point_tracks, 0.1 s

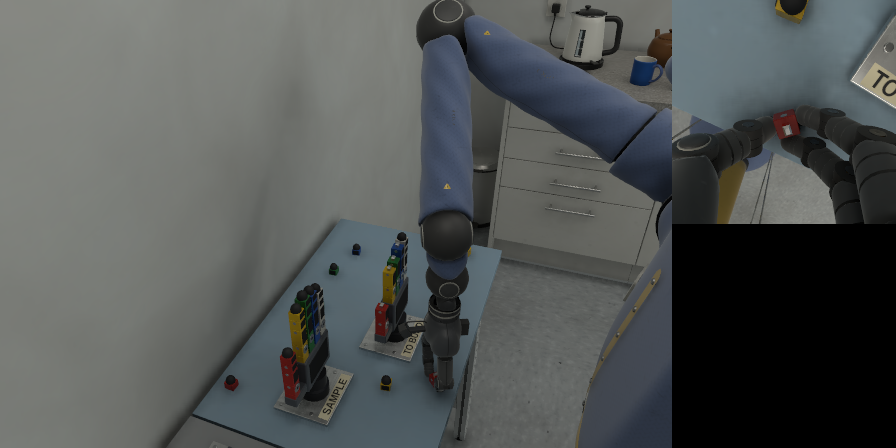R 211 314 1174, 4 83 56, -3 -56 83, 10, tips 0 -18 176, 15 20 178, -15 8 177. Base. Camera 941, -4 -83 -55
0: (441.0, 333.6, 1.106)
1: (438.7, 381.1, 1.161)
2: (436.1, 369.9, 1.186)
3: (0.000, -0.018, 0.176)
4: (0.015, 0.020, 0.178)
5: (-0.015, 0.008, 0.177)
base: (0.000, 0.000, 0.000)

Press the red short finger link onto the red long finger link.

0: (437.8, 326.2, 1.100)
1: (434.9, 372.6, 1.158)
2: (434.3, 365.0, 1.175)
3: (0.000, 0.001, 0.167)
4: (0.015, 0.003, 0.171)
5: (-0.015, -0.005, 0.171)
